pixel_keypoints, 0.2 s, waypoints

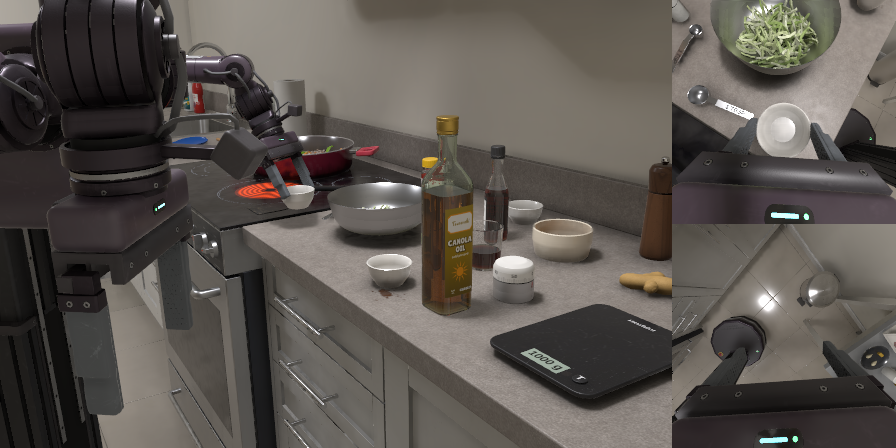R -136 90 476, 4 95 29, -17 30 -94, 110. L -85 -77 1435, 44 90 -2, -57 26 -78, 75. Base. Camera 426, -4 -96 -29

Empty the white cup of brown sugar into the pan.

R291440502347626501268756502 L436390505448470508473457503 B500500500
